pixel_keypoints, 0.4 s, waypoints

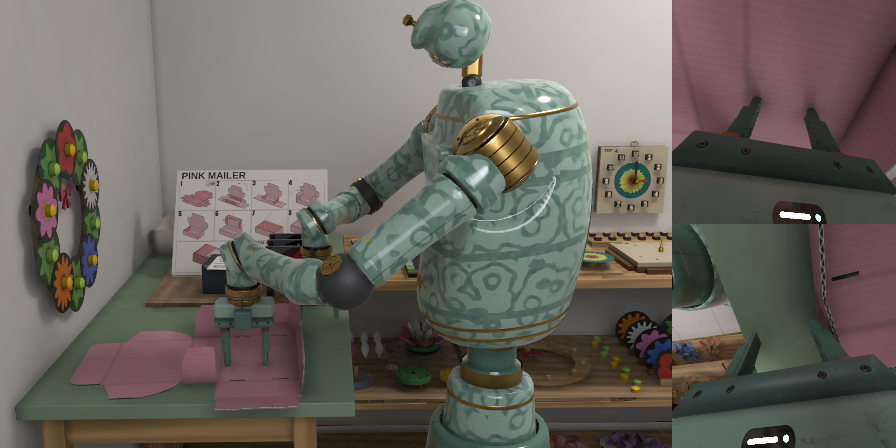R -40 197 1663, 2 98 21, -100 3 -7, 70. L -175 264 1465, 1 97 23, 100 -1 1, 61. Base. Camera 600, -1 -97 -22

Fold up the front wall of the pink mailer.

R459560480482638480438640481 L408619500433704501388705501 B500500500
